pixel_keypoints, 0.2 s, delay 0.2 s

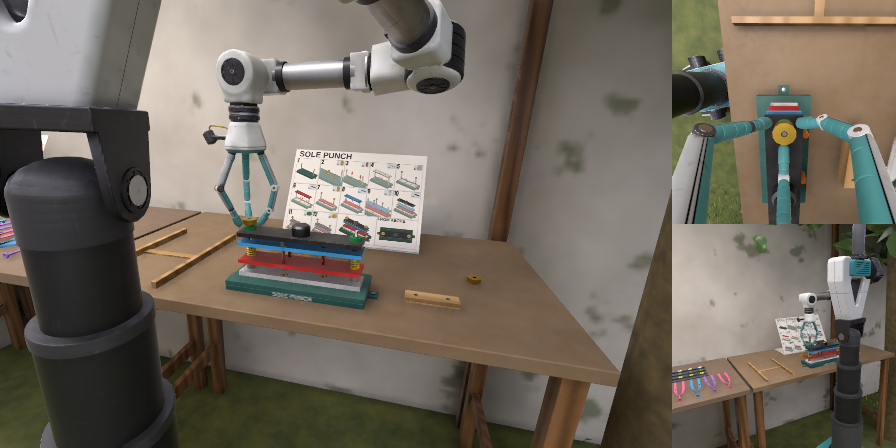R -189 -11 728, -3 96 29, 68 -20 71, 37, tips 0 -25 200, 22 13 200, -21 12 200. Base. Camera 351, 4 -96 -29

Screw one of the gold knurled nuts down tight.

R410408500414496496413487503t500505500i496498500m504498500
